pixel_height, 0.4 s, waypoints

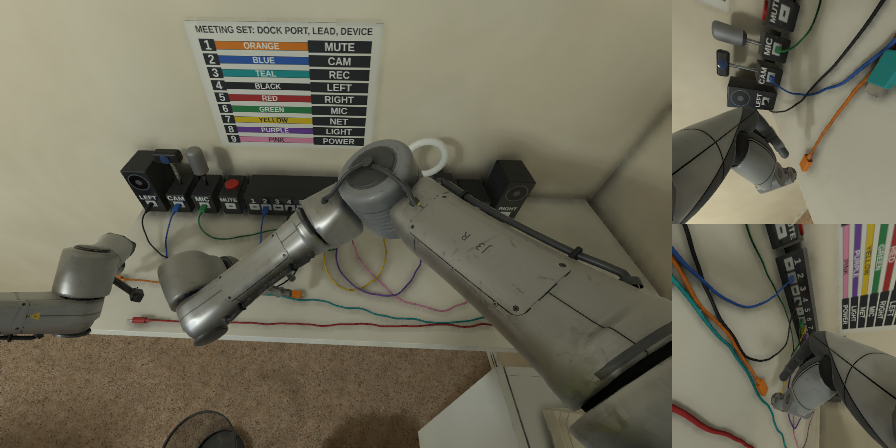R -106 582 356, 64 77 -8, 12 0 99, 10, tips 15 32 134, 16 70 135, 7 46 80, -11 43 71. L -524 584 395, -64 77 3, -5 0 -100, 7, tips 16 -34 134, 17 -68 135, 7 -46 80, -11 -43 71. Base. Head 0 47. Camera 630, 0 73 68, 100 0 0

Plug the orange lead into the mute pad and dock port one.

R287284046500500500501t500500500i499500499m500500500r500500499 L110270043500500500500t500500500i500500500m500500499r499499499 B500500500 E500500
